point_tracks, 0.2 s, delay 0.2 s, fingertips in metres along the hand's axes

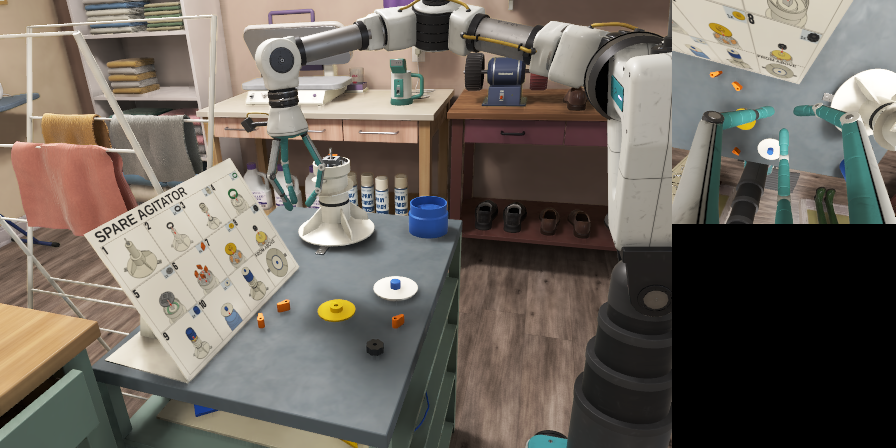R -82 -47 1114, 10 93 36, 62 -34 70, 33, tips 0 -23 200, 20 11 200, -20 11 199. Base. Camera 586, -7 -91 -41
0: (288.9, 145.3, 1.070)
1: (287.7, 204.7, 1.095)
2: (304.6, 196.9, 1.132)
3 thumb: (0.000, -0.023, 0.200)
4 index: (0.020, 0.011, 0.200)
5 middle: (-0.020, 0.011, 0.199)
base: (0.000, 0.000, 0.000)

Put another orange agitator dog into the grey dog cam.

0: (270.8, 189.9, 1.009)
1: (271.9, 252.4, 1.029)
2: (287.0, 242.2, 1.071)
4 index: (0.020, 0.012, 0.200)
